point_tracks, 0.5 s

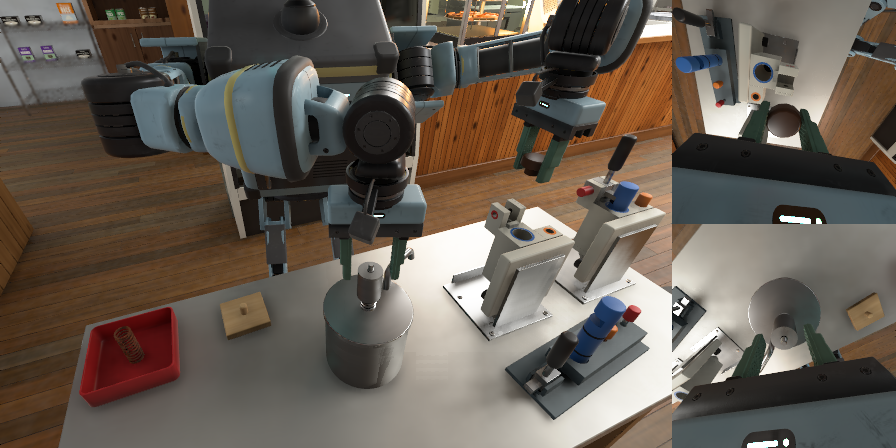R 48 62 478, 1 80 60, -100 1 1, 54. L 324 -92 574, 0 80 60, -33 -56 76, 40. Base. Camera 538, 0 -80 -60
0: (374.7, 193.2, 0.406)
1: (396.9, 267.7, 0.478)
2: (342.7, 268.1, 0.478)
10: (559.7, 92.3, 0.503)
11: (518.4, 159.4, 0.597)
12: (546.0, 175.4, 0.552)
base: (0.000, 0.000, 0.000)

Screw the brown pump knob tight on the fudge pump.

0: (330.1, 138.0, 0.387)
1: (361.6, 224.3, 0.458)
2: (302.4, 224.9, 0.458)
10: (532.9, 100.2, 0.478)
11: (496.1, 170.3, 0.568)
12: (518.7, 185.0, 0.530)
